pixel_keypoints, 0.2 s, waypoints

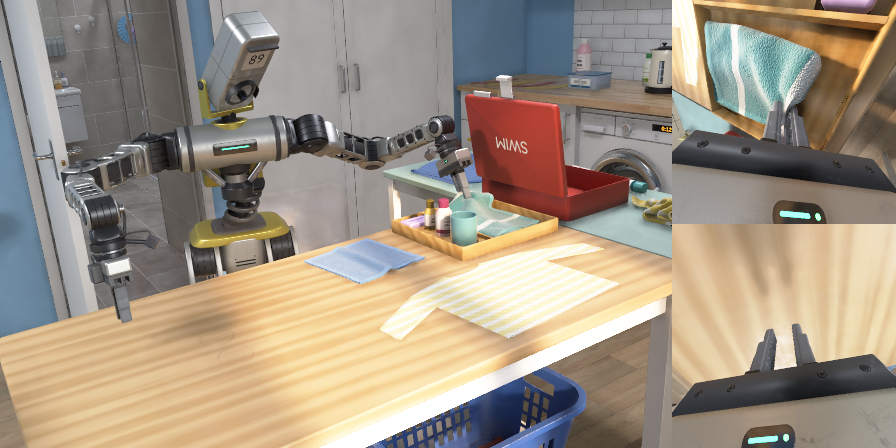R -424 180 1392, 15 97 20, 50 9 -86, 24. L 366 -83 1973, 31 95 -11, -38 23 90, 8. Base. Camera 650, -7 -95 -32

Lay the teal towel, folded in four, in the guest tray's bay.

R276547500 L608407515620466510625463514 B500500500
